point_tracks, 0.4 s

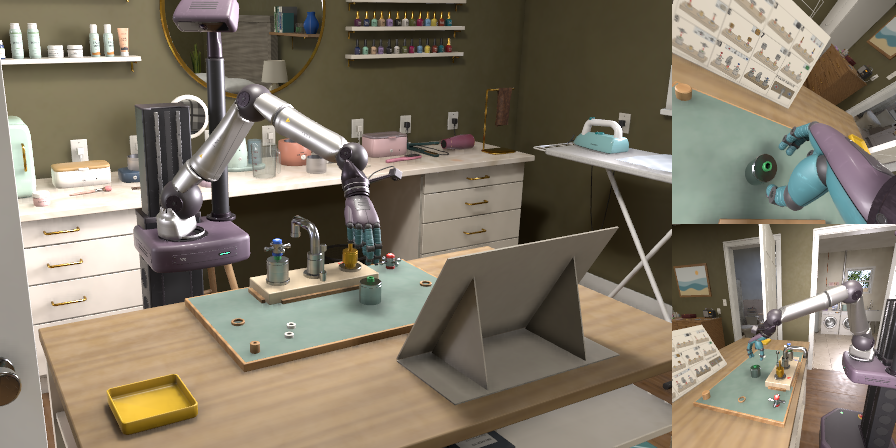R 77 72 1689, 1 96 28, 19 27 -94, 53, tips 16 13 124, 23 81 126, 6 81 126, -10 41 66, -22 39 59. Base. Camera 674, 1 -96 -28
0: (368.0, 203.9, 1.656)
1: (364.4, 248.9, 1.724)
2: (371.6, 258.6, 1.655)
3: (0.016, 0.013, 0.124)
4: (0.023, 0.081, 0.126)
5: (0.006, 0.081, 0.126)
6: (-0.010, 0.041, 0.066)
7: (-0.022, 0.039, 0.059)
base: (0.000, 0.000, 0.000)

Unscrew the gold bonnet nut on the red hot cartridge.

0: (357.0, 183.5, 1.722)
1: (364.4, 228.7, 1.780)
2: (348.7, 235.0, 1.730)
3: (0.015, 0.018, 0.124)
4: (0.024, 0.077, 0.125)
5: (0.006, 0.078, 0.125)
6: (-0.010, 0.040, 0.066)
7: (-0.021, 0.039, 0.059)
